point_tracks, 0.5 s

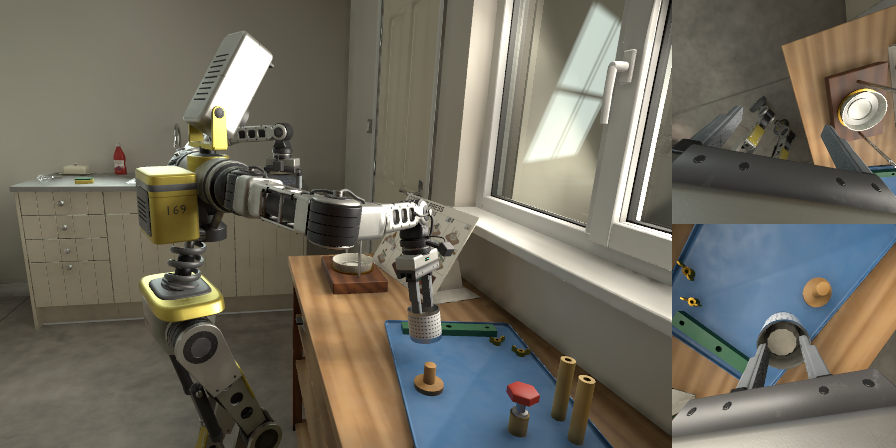R 196 183 972, 13 99 9, -63 15 -76, 43. L -189 -115 1530, -2 97 24, 94 10 -31, 110. Base. Camera 546, 3 -97 -24
0: (415.7, 251.8, 0.961)
1: (428.0, 299.9, 0.996)
2: (414.7, 308.0, 0.949)
10: (281.6, 156.9, 1.501)
11: (298.6, 192.3, 1.510)
12: (265.5, 189.4, 1.551)
base: (0.000, 0.000, 0.000)

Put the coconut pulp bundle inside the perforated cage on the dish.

0: (424.3, 286.3, 0.875)
1: (441.7, 339.5, 0.899)
2: (420.2, 348.8, 0.860)
10: (281.6, 156.9, 1.501)
11: (298.5, 192.3, 1.510)
12: (265.5, 189.4, 1.551)
